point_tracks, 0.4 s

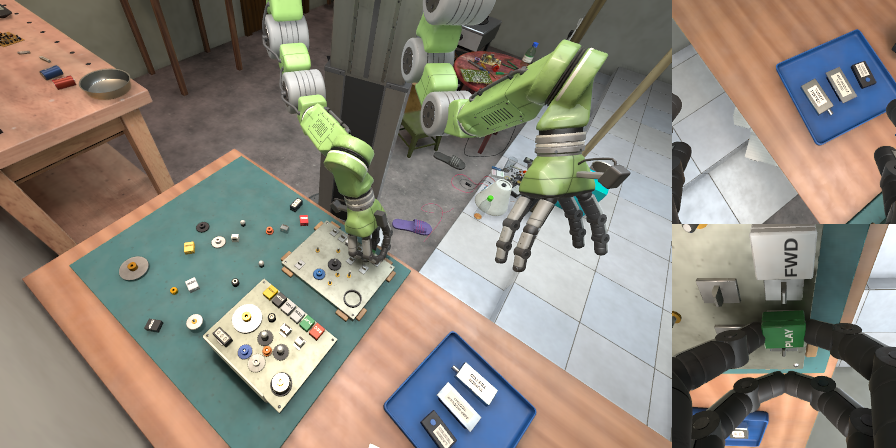R 91 71 745, 26 77 59, 60 -61 52, 19, tips 18 -17 145, 18 18 145, -18 5 141, -18 -5 141. L 336 43 499, 9 97 25, -97 14 -20, 126, tips 18 74 147, 18 -74 147, -18 -74 147, -18 74 147. Base. Camera 1518, 8 -60 -80
0: (362.9, 213.1, 0.675)
1: (369.3, 259.0, 0.735)
2: (378.3, 248.0, 0.755)
3: (0.018, -0.017, 0.145)
4: (0.018, 0.018, 0.145)
5: (-0.018, 0.005, 0.141)
6: (-0.018, -0.005, 0.141)
10: (556.0, 173.2, 0.469)
11: (509.9, 258.1, 0.484)
12: (587.9, 243.0, 0.514)
13: (0.018, 0.074, 0.147)
14: (0.018, -0.074, 0.147)
15: (-0.018, -0.074, 0.147)
16: (-0.018, 0.074, 0.147)
base: (0.000, 0.000, 0.000)

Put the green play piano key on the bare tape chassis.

0: (362.2, 214.2, 0.679)
1: (370.0, 257.8, 0.743)
2: (376.1, 250.4, 0.757)
3: (0.018, -0.018, 0.145)
4: (0.018, 0.018, 0.146)
5: (-0.018, 0.006, 0.141)
6: (-0.018, -0.006, 0.141)
10: (556.1, 173.6, 0.469)
11: (509.9, 258.5, 0.484)
12: (588.0, 243.4, 0.513)
